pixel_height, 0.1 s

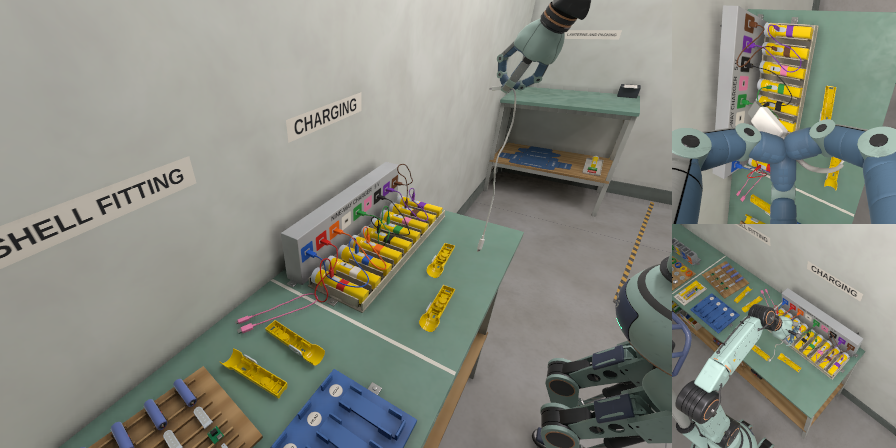R 386 182 857, -26 86 44, 43 51 -74, 0, tips 0 -7 131, 8 4 132, -7 4 133. Base. Camera 679, -2 53 85, 100 4 0

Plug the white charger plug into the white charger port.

R504087497t500507495i488494490m513493489 B499491501
